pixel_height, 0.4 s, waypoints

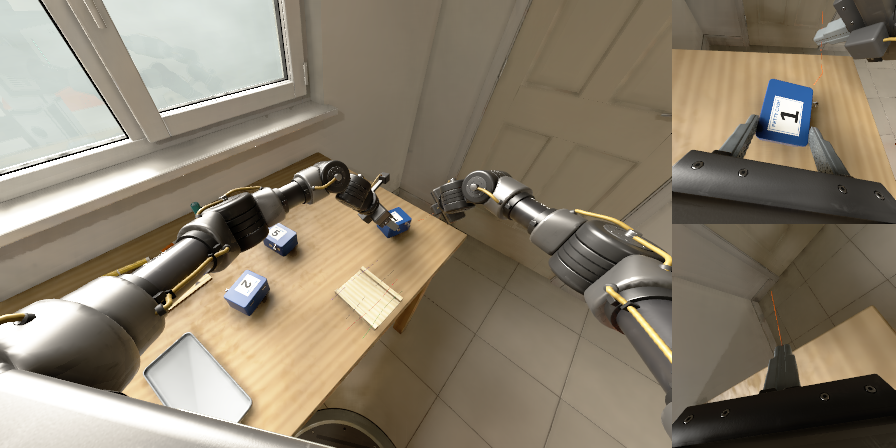R 354 554 609, 22 76 61, 41 50 -77, 0. L 163 547 555, 57 76 30, 47 0 -88, 69. Base. Camera 604, 0 72 70, 100 0 0

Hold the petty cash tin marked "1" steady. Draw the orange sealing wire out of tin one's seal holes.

R440208050500500501500 L386218056500501501490 B500500500
